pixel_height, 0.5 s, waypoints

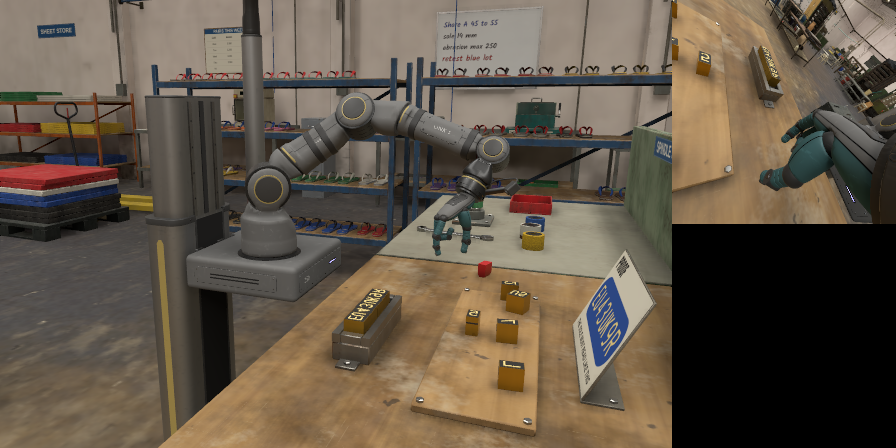R 234 291 1046, 2 100 -7, -93 -1 -36, 31, tips 13 9 105, 12 69 105, 6 36 62. Base. Camera 385, 0 22 97, 100 0 0

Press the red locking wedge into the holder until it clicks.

R485239085506446504501t500500500i500500500m500500500 B500500500
